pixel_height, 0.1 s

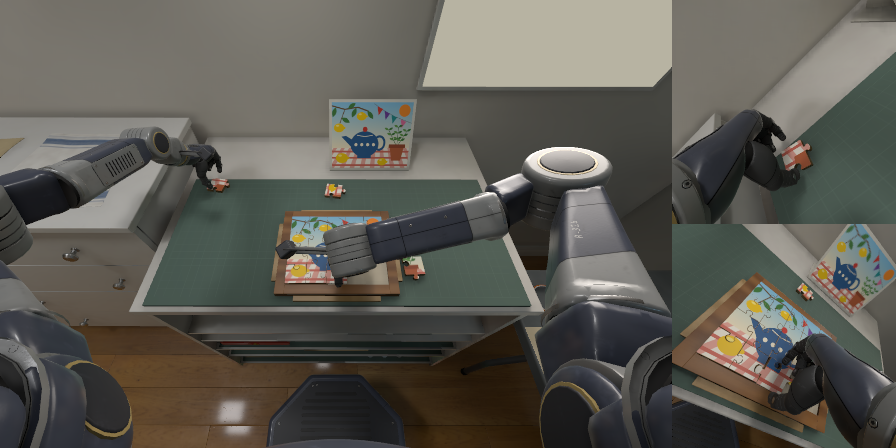R 7 555 273, -1 99 -16, 4 16 99, 32, tips 15 14 125, 15 79 126, 6 43 74, -10 40 66, -21 39 59. L -357 557 574, 1 100 2, -16 3 -99, 32, tips 15 -14 125, 15 -79 125, 6 -43 74, -10 -40 66, -22 -39 59. Base. Head 0 54. Camera 606, 0 81 59, 100 0 0

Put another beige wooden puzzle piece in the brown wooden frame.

R338269051t500500500i500500500m500500499r500500500l501500499 L213176048t500500499i500500500m500500500r500500500l500500500 B500500500
